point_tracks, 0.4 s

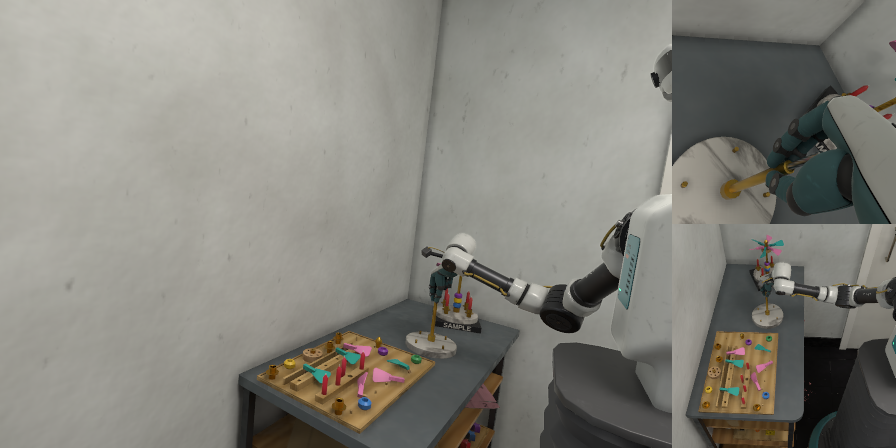R 338 251 1316, -11 99 11, -8 -12 99, 2, tips 17 39 124, 23 55 124, 6 59 125, -10 43 56, -22 42 51. Base. Camera 545, 9 -99 -12
0: (440.3, 262.7, 1.303)
1: (436.5, 298.5, 1.305)
2: (434.2, 296.4, 1.327)
3: (0.017, 0.039, 0.124)
4: (0.023, 0.055, 0.124)
5: (0.006, 0.059, 0.125)
6: (-0.010, 0.043, 0.056)
7: (-0.022, 0.042, 0.051)
base: (0.000, 0.000, 0.000)

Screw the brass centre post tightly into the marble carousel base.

0: (440.1, 262.7, 1.303)
1: (434.2, 298.0, 1.310)
2: (437.1, 297.0, 1.325)
3: (0.015, 0.052, 0.119)
4: (0.022, 0.051, 0.123)
5: (0.006, 0.051, 0.121)
7: (-0.021, 0.041, 0.051)
